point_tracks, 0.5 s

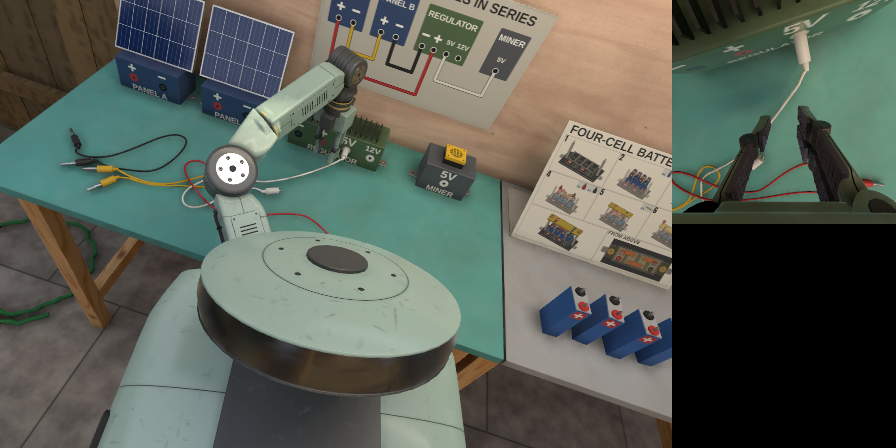R -27 -195 1080, -21 62 76, 84 51 -18, 34. Base. Camera 1761, 21 -62 -76
0: (334.2, 112.7, 0.989)
1: (316.3, 144.9, 1.085)
2: (333.2, 154.6, 1.075)
base: (0.000, 0.000, 0.000)

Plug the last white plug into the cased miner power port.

0: (292.2, 124.6, 0.937)
1: (282.0, 155.6, 1.041)
2: (290.7, 169.9, 1.015)
